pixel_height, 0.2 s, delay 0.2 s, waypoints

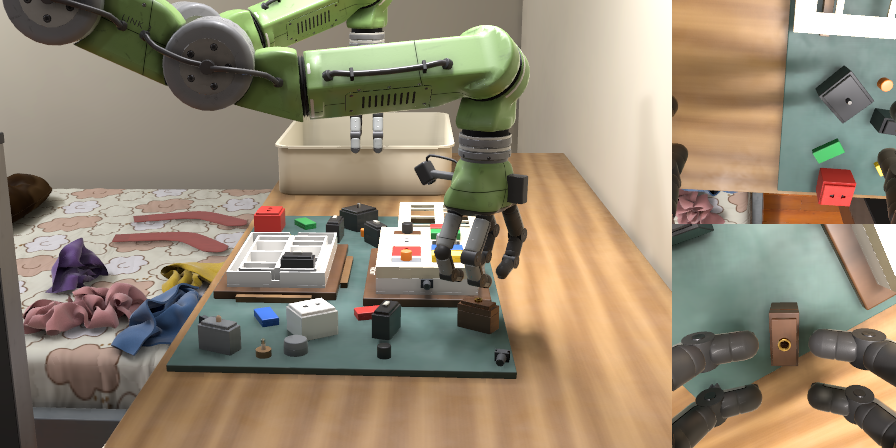R 165 361 1037, -1 100 0, 60 1 80, 27, tips 18 -21 130, 18 22 130, -18 22 130, -18 -22 130. L 49 281 1566, 0 100 0, -5 0 -100, 126, tips 18 74 147, 18 -74 147, -18 -74 147, -18 74 147. Base. Camera 430, 0 27 96, 100 2 0

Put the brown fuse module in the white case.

R478286061500500499501t500500500i500500500m500500500r500500500 L366136150500500499500 B501500500
